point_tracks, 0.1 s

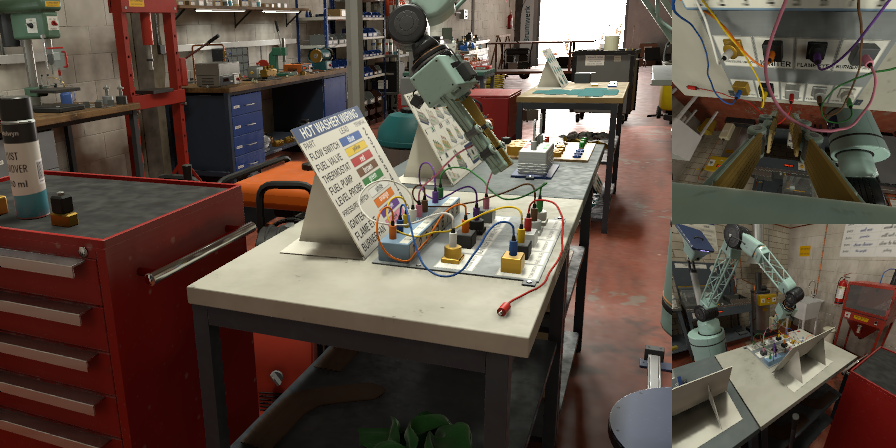R 336 -133 1389, 53 84 -11, 52 -22 82, 26. Base. Camera 1315, -3 -96 -28
0: (464.8, 111.5, 1.403)
1: (493.3, 160.5, 1.370)
2: (500.5, 157.3, 1.408)
base: (0.000, 0.000, 0.000)

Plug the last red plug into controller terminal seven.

0: (459.4, 93.6, 1.397)
1: (484.8, 141.7, 1.353)
2: (495.7, 139.6, 1.387)
